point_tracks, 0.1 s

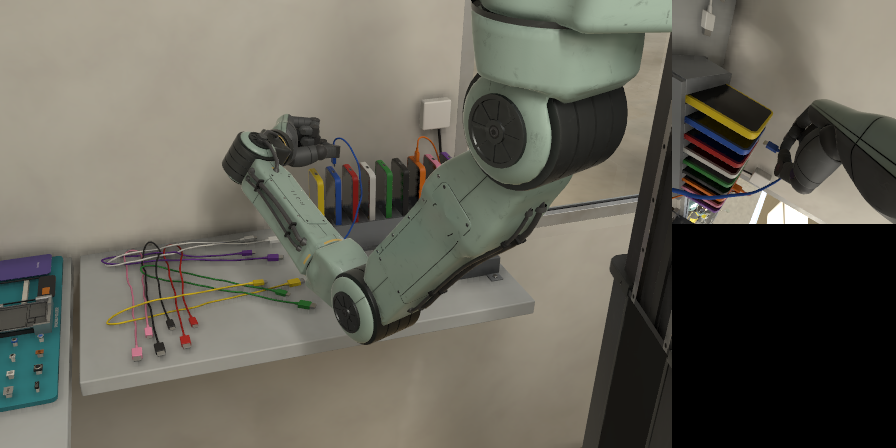R -2 -146 1456, 87 -6 50, -48 -37 79, 0, tips 23 49 130, 25 63 132, 8 54 75, -14 51 67. Camera 1612, -1 -88 -47
0: (276.4, 146.1, 1.397)
1: (336.7, 146.7, 1.448)
2: (331.6, 143.7, 1.464)
3: (0.023, 0.049, 0.130)
4: (0.025, 0.063, 0.132)
5: (0.008, 0.054, 0.075)
6: (-0.014, 0.051, 0.067)

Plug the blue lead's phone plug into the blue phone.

0: (276.5, 147.3, 1.398)
1: (336.7, 148.3, 1.450)
2: (331.6, 145.3, 1.466)
3: (0.025, 0.065, 0.120)
4: (0.028, 0.047, 0.121)
6: (-0.014, 0.051, 0.068)
